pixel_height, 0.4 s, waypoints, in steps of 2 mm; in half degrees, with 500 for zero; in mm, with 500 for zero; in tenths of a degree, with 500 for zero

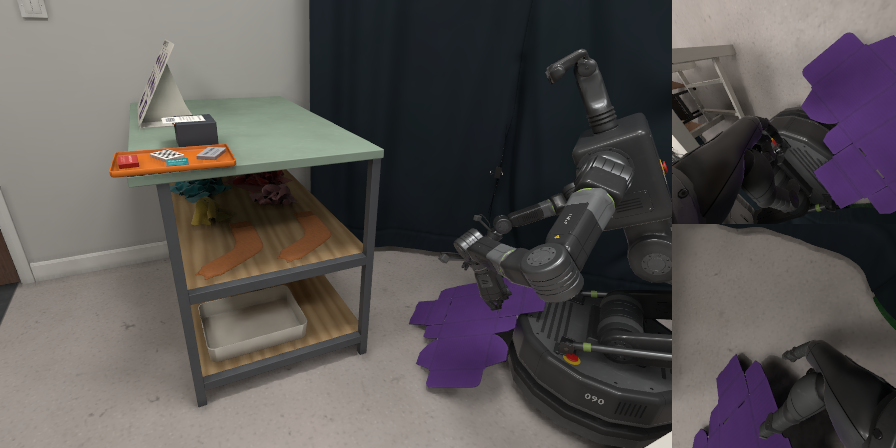R 613 929 1498, -52 61 -59, -4 68 73, 96, tips 15 -12 123, 24 101 126, 6 106 125, -10 40 66, -22 39 60. L 519 722 1007, 71 51 49, 1 -70 72, 39, tips 15 -9 116, 15 -84 117, 6 -43 74, -10 -40 66, -21 -39 60. Base. Camera 1148, 1 44 90, 100 -2 0

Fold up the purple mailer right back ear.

R479270103451542466500t500500500i500504498m500500500r500500500l501499499 L498291213500501500499t500500500i500501500m500500499r500500499l501500499 B500500500
